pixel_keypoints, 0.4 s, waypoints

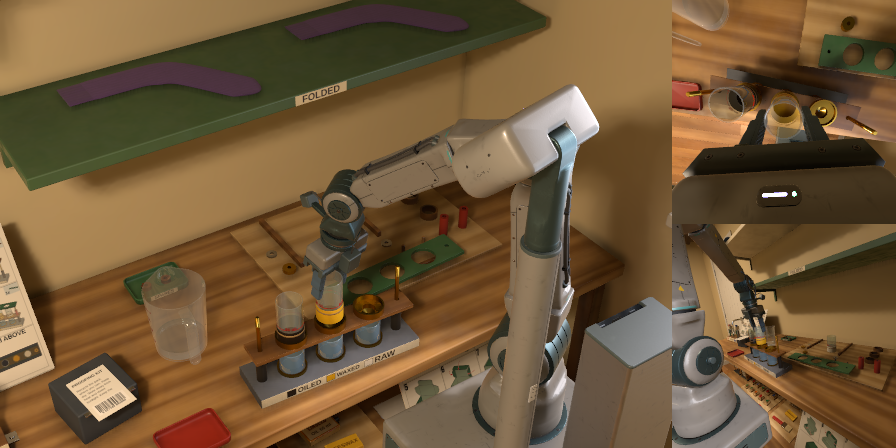R -13 109 1742, -14 69 71, 71 -43 56, 49. Base. Camera 1328, -1 -80 -60

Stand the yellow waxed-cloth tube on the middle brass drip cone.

R502533506480612506505587504 B500500500
